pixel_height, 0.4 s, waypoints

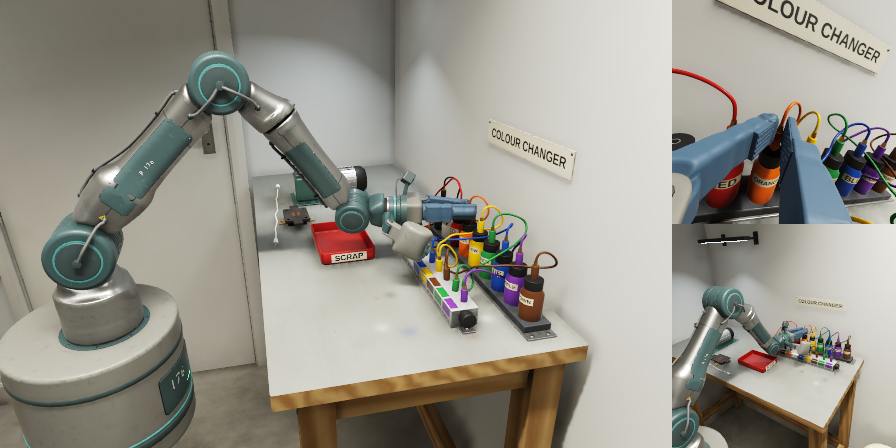R 267 384 949, 100 1 -8, -8 0 -100, 9. Base. Camera 506, -2 39 92, 100 4 0

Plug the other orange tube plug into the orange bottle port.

R469218103500500501491 B500500500
